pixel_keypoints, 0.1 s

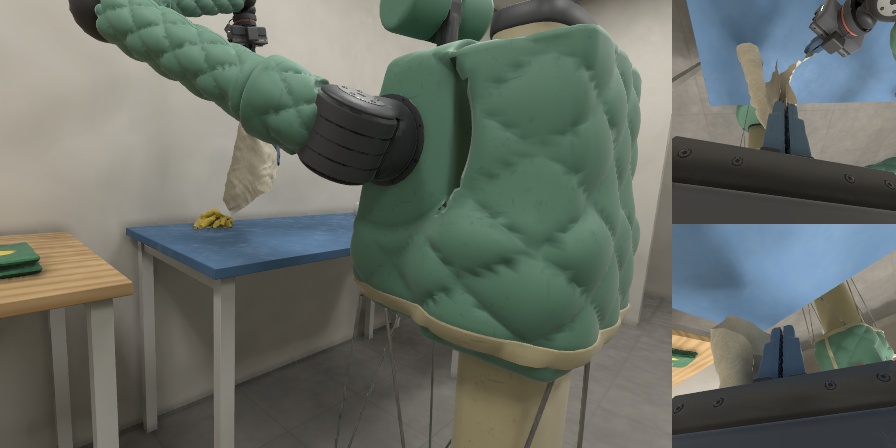R -209 -218 1319, 13 90 -42, 97 -3 25, 2. L -259 -474 1168, 9 96 27, 82 -23 53, 2. Base. Camera 1040, 4 -99 -14

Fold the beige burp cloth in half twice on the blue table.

R443359502439401505449401504 L408205492415269490411268492 B500500500
